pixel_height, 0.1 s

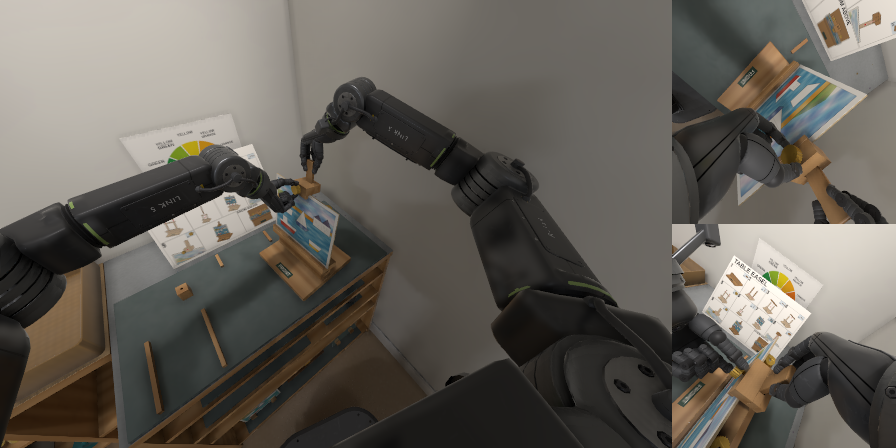R -64 308 510, -14 98 -15, -71 0 70, 10, tips 13 27 104, 19 53 107, 3 47 105, -11 43 103, -23 45 92. L -106 348 468, 68 24 69, 20 -97 14, 12, tips 15 -22 104, 15 -56 106, 6 -37 53, -9 -36 47, -19 -35 42. Base. Head -20 45. Camera 649, 0 71 71, 100 0 0

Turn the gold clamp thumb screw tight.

R310167340500500500490t503521492i498483493m501498500r500500500l500500500 L294190299478492479501t498501500i500500500m500500500r500500500l500500500 B500500500
